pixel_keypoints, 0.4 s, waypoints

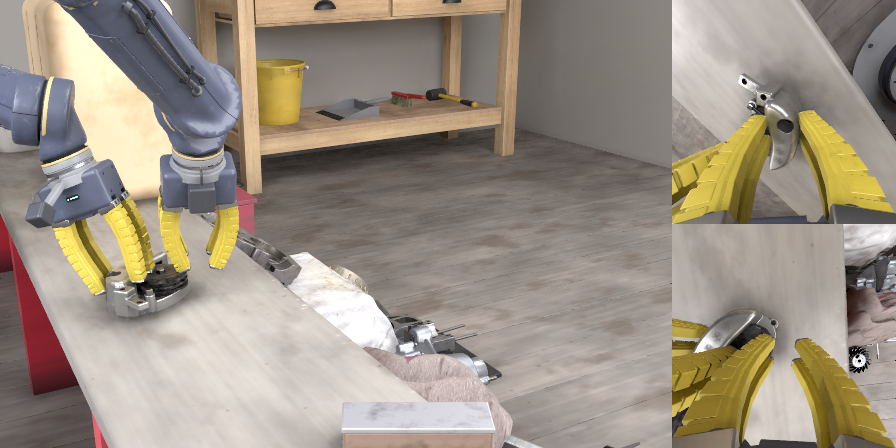R -186 47 1125, -9 81 58, 96 -7 25, 24. L -280 73 1094, 35 90 28, -93 28 25, 36. Camera 441, -2 -95 -31

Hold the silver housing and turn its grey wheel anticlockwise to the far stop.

R356433512345547510373538514 L249460500274590499304575501
